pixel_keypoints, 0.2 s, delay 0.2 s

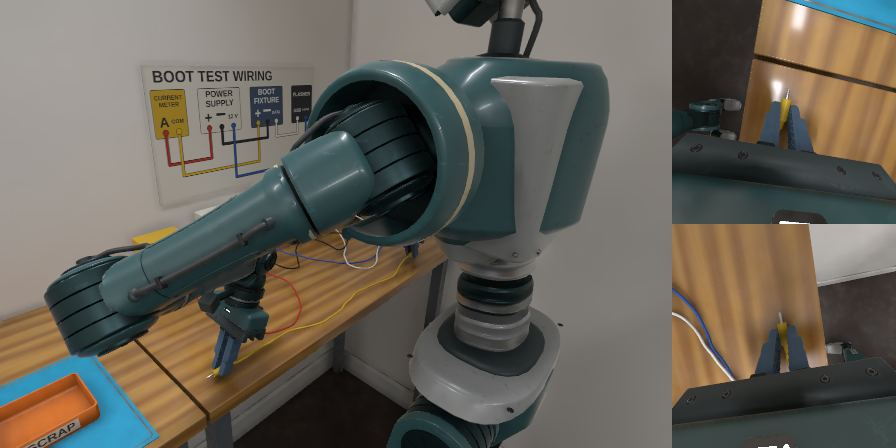R 220 80 1159, 22 75 62, 77 26 -58, 11. L -202 251 711, -30 95 10, -74 -29 60, 11. Base. Camera 1359, 4 -92 -39

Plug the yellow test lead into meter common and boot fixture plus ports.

R561458470557503477563506487 L405549503379632513382641517 B500500500
